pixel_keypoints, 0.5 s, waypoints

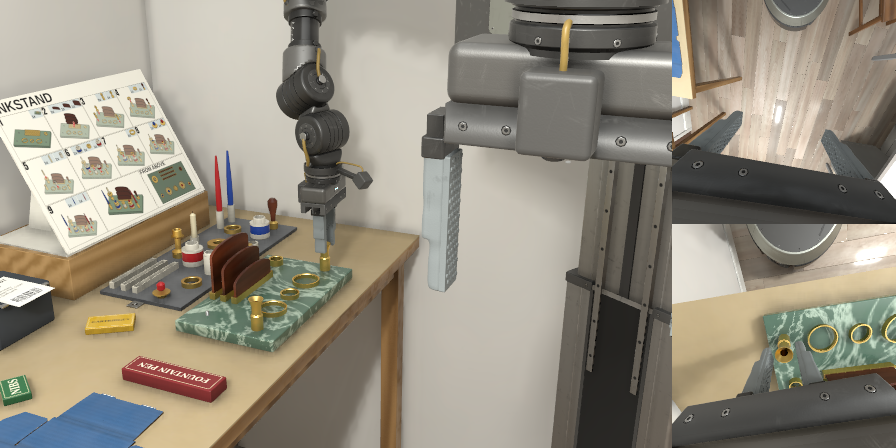R -20 34 1427, 2 94 34, -35 33 -88, 32. L 112 31 392, 1 94 34, 89 15 -43, 110. Base. Camera 1398, -1 -94 -34

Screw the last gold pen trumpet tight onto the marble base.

R487433500480521497497531503 L740231501 B500500500
